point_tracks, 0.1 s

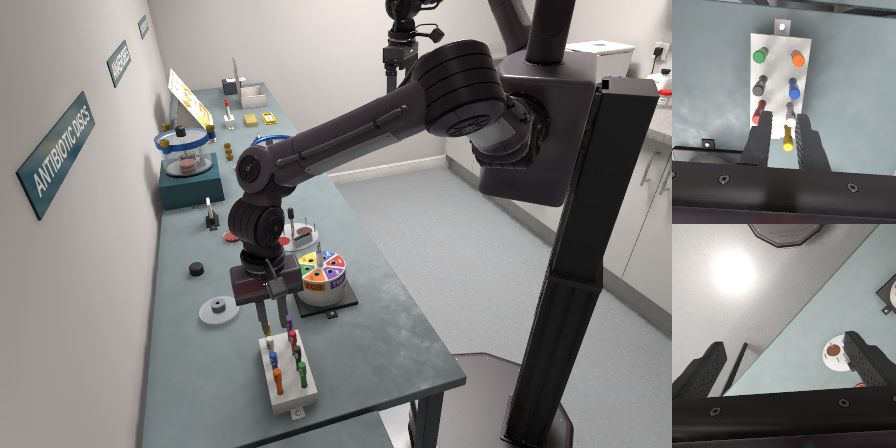R 165 -331 1091, 4 85 53, -47 48 -74, 110. L -109 172 751, 5 85 53, -96 19 -22, 21. Base. Camera 695, -4 -85 -53
0: (401.3, 43.4, 1.028)
1: (408.2, 87.4, 1.139)
2: (390.0, 100.6, 1.043)
10: (263.8, 266.8, 0.687)
11: (261.4, 323.6, 0.746)
12: (284.6, 317.8, 0.755)
base: (0.000, 0.000, 0.000)

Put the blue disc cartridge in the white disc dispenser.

0: (401.2, 43.5, 1.028)
1: (408.1, 87.4, 1.139)
2: (389.9, 100.6, 1.043)
10: (262.9, 283.8, 0.697)
11: (260.4, 338.5, 0.757)
12: (283.3, 332.7, 0.766)
